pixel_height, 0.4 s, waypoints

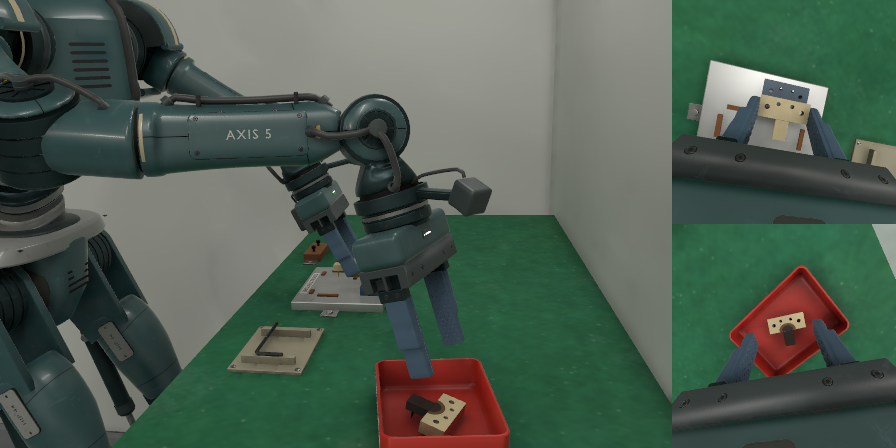R 83 253 555, 25 96 -14, -51 1 -86, 68. L 16 278 927, 45 89 -9, -19 -1 -98, 57. Base. Camera 336, -1 23 97, 100 4 0

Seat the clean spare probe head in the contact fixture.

R435347082 L366263053500501501491 B500500500
